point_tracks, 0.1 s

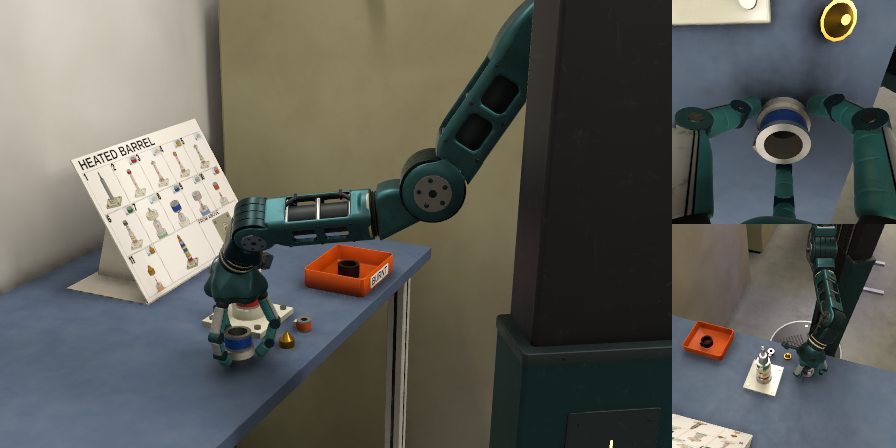R -158 200 1371, 0 95 32, 55 27 -79, 53, tips 0 -34 153, 30 17 153, -31 18 152. Base. Camera 652, 0 -95 -32
0: (234.9, 278.0, 1.332)
1: (227.3, 338.2, 1.400)
2: (248.2, 355.6, 1.342)
3: (0.000, -0.034, 0.153)
4: (0.030, 0.017, 0.153)
5: (-0.031, 0.018, 0.152)
base: (0.000, 0.000, 0.000)

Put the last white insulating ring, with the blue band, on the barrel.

0: (234.9, 278.0, 1.332)
1: (228.8, 339.4, 1.395)
2: (246.6, 354.2, 1.346)
3: (0.000, -0.030, 0.152)
4: (0.024, 0.015, 0.152)
5: (-0.026, 0.015, 0.151)
